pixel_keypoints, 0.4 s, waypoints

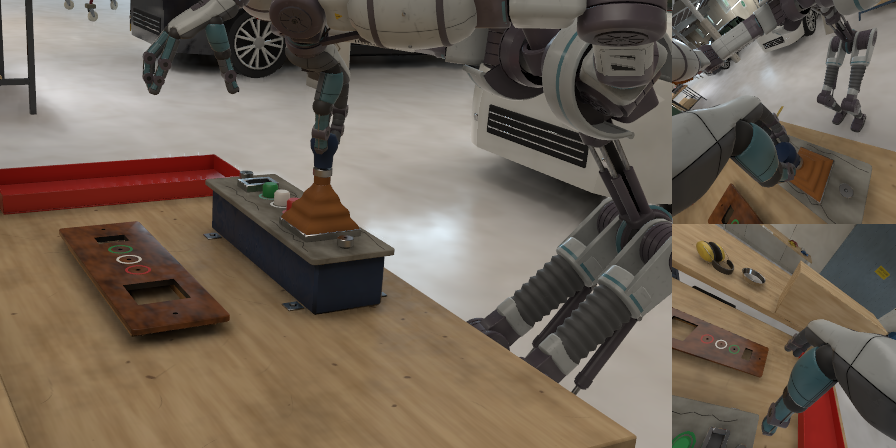R -260 -254 1744, -6 95 31, -95 4 -30, 119, tips 21 -14 152, 30 130 154, 6 130 155. L -16 -140 1546, -6 95 30, -21 28 -94, 36, tips 21 -28 153, 30 -85 155, 6 -84 154. Base. Camera 606, 6 -95 -31

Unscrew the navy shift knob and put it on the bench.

R359192500 L494259500496374508482366494t502476494i499517495m501507498 B500500500
